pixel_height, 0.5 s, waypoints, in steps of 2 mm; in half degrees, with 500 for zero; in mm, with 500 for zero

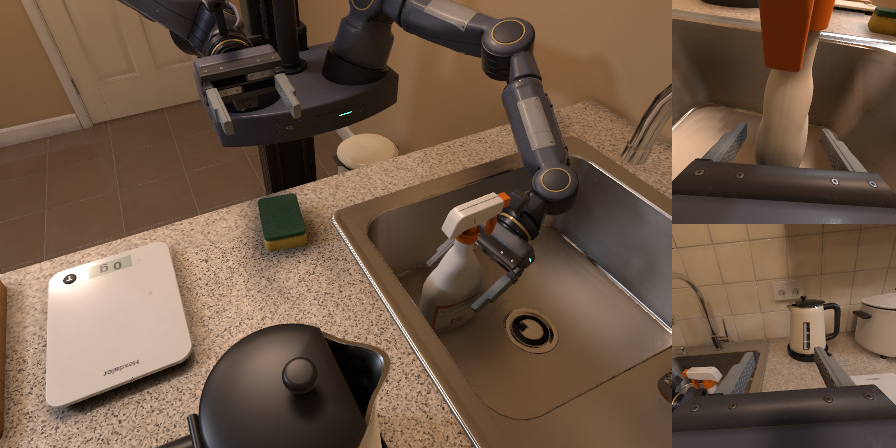R -102 296 500, 40 12 -91, -92 0 -40, 78. L 183 593 460, -74 47 -48, -54 0 84, 95. Camera 1427, -2 70 71, 100 2 0

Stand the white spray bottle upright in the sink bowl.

R260114565500500500499 L486230462500501499500
